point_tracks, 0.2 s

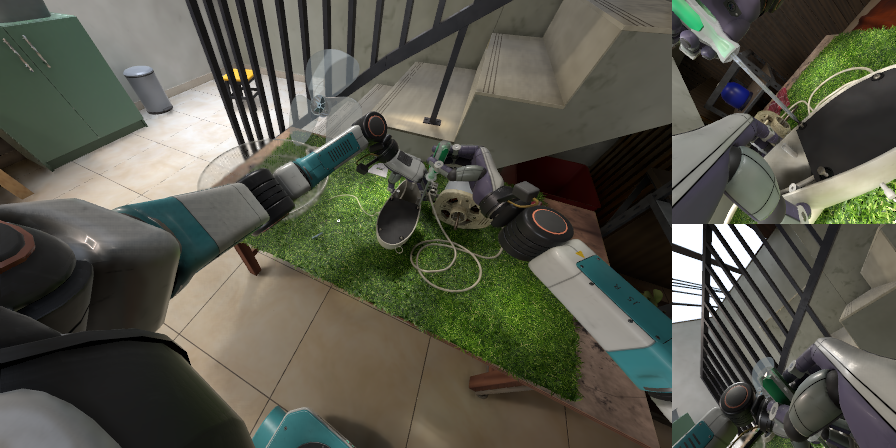R 209 -142 470, -84 -34 43, 49 -82 30, 9, tips 17 33 121, 22 60 122, 4 55 120, -12 55 119, -27 56 107. L 211 -89 656, 23 55 80, -89 -21 41, 71, tips 15 -7 122, 20 -96 121, 4 -89 123, -13 -87 119, -28 -88 105. Camera 544, 0 -64 -77
0: (500.8, 168.8, 0.419)
1: (432.3, 160.5, 0.466)
2: (437.1, 150.4, 0.474)
3: (0.017, 0.033, 0.121)
4: (0.022, 0.060, 0.122)
5: (0.004, 0.055, 0.120)
6: (-0.012, 0.055, 0.119)
7: (-0.027, 0.056, 0.107)
10: (408.2, 161.1, 0.560)
11: (391.8, 190.3, 0.675)
12: (423.3, 195.2, 0.638)
13: (0.015, -0.007, 0.122)
14: (0.020, -0.096, 0.121)
15: (0.004, -0.089, 0.123)
16: (-0.013, -0.087, 0.119)
17: (-0.028, -0.088, 0.105)

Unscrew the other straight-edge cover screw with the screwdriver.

0: (501.0, 162.3, 0.432)
1: (433.3, 161.7, 0.469)
2: (434.7, 154.3, 0.477)
3: (0.017, 0.062, 0.106)
4: (0.021, 0.047, 0.118)
5: (0.004, 0.049, 0.117)
6: (-0.012, 0.052, 0.117)
7: (-0.027, 0.056, 0.108)
10: (408.0, 161.3, 0.561)
11: (394.1, 190.9, 0.673)
12: (420.5, 194.9, 0.642)
13: (0.017, -0.021, 0.122)
14: (0.020, -0.091, 0.122)
15: (0.004, -0.081, 0.123)
16: (-0.012, -0.086, 0.119)
